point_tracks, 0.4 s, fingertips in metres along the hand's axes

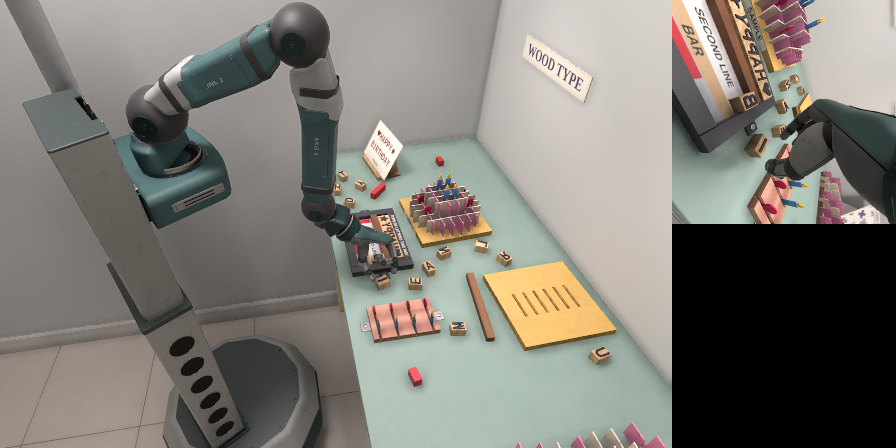R 112 116 1026, 24 93 27, 93 -30 21, 23, tips 15 21 124, 15 74 125, 6 43 74. Base. Camera 824, -5 -75 -66
0: (371.0, 224.8, 0.994)
1: (373.4, 274.2, 1.021)
2: (389.8, 268.5, 1.030)
3 thumb: (0.015, 0.021, 0.124)
4 index: (0.015, 0.074, 0.125)
5 middle: (0.006, 0.043, 0.074)
base: (0.000, 0.000, 0.000)

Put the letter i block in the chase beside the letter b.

0: (370.6, 231.7, 1.015)
1: (374.2, 279.5, 1.043)
2: (388.1, 274.5, 1.051)
3 thumb: (0.016, 0.025, 0.124)
4 index: (0.016, 0.070, 0.125)
5 middle: (0.006, 0.044, 0.073)
